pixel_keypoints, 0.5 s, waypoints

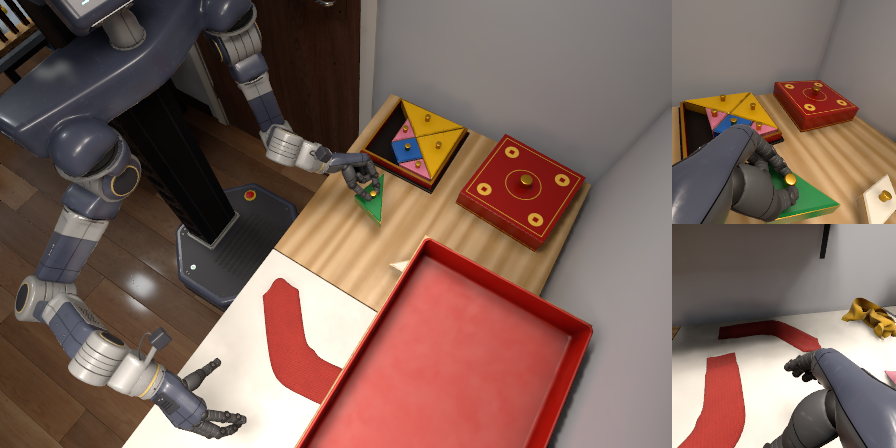R -206 317 829, 53 10 84, 47 79 -40, 96, tips 15 -12 123, 21 106 124, 4 106 125, -13 107 122, -28 104 102. L 85 -75 1041, 51 77 38, -73 63 -28, 3, tips 15 -34 124, 16 -58 126, 7 -45 67, -10 -42 60, -21 -40 54. Base. Camera 1806, -4 -44 -90

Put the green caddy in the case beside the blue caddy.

R337772500380707500402792500 L517305587543361590547354589t501494499i501505498m500500500r500500500l500500500 B500500500
